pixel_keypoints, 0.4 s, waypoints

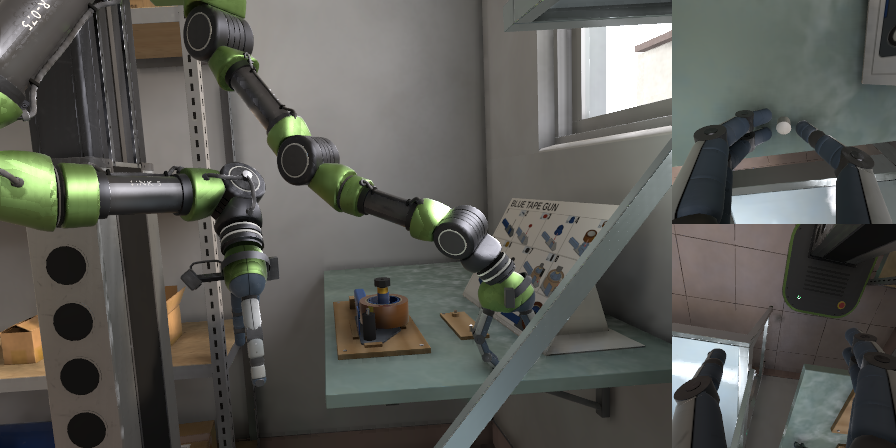R -119 182 607, 6 99 10, -29 -8 95, 126, tips 0 -75 146, 12 74 147, -12 74 147. L 297 233 742, 6 99 9, 98 -4 -21, 26, tips 0 22 145, 12 -21 146, -12 -21 147. Base. Camera 338, -6 -99 -10

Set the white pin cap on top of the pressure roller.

R409566500 L667597500678699502660698498t500492500i500508500m500508500 B500500500
